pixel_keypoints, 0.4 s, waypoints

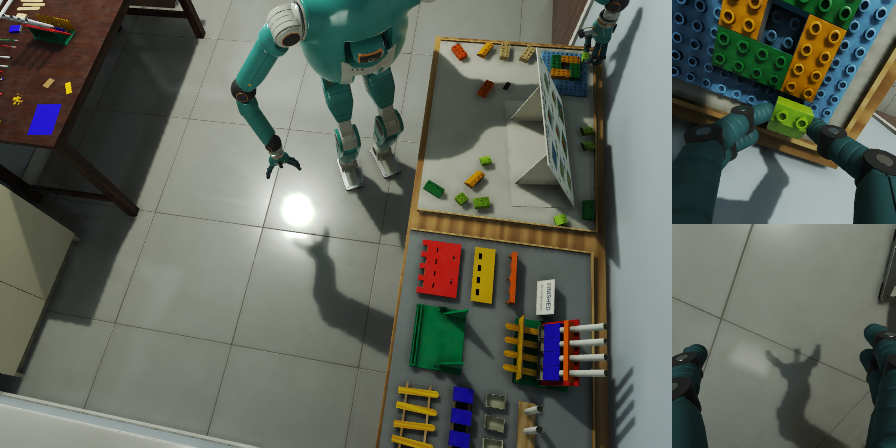R -240 -242 2294, 10 41 91, 95 -32 4, 126, tips 0 -75 146, 12 74 147, -12 74 147. L 898 -596 1775, 8 44 89, -11 -89 45, 31, tips 0 26 146, 12 -15 149, -12 -29 146. Base. Camera 2304, -10 -40 -91

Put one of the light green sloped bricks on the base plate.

R442400500i500500500m500500500 L761214510746247508750259512t500485496i500519492m500500500 B500500500
